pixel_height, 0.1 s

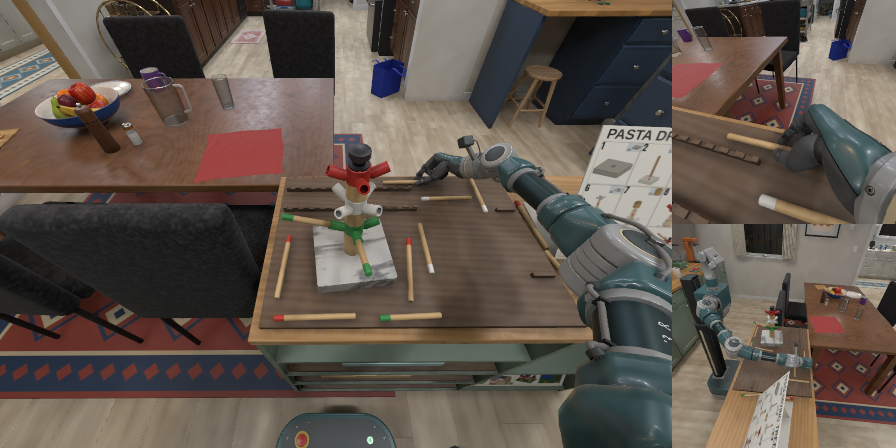R 248 509 597, -64 77 1, 1 0 100, 0, tips 16 35 124, 16 56 126, 7 45 64, -10 42 58, -22 41 52. Base. Head 0 50. Camera 535, 0 77 64, 100 0 0

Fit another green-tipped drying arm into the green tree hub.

R427180023500500500501t499509497i501492497m500499500r500500500l501500500 B500500500 E499500
